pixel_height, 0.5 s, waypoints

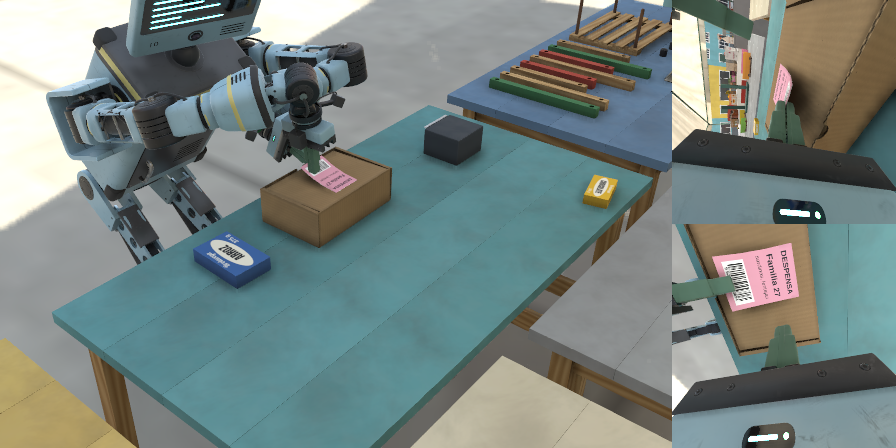R -56 827 1504, 9 99 14, 77 2 -63, 0. L -63 874 1613, 71 38 -60, -28 93 25, 0. Base. Camera 990, 0 54 84, 100 1 0

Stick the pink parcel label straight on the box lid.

R339168134500500499501 L310163111500501500501 B500500500
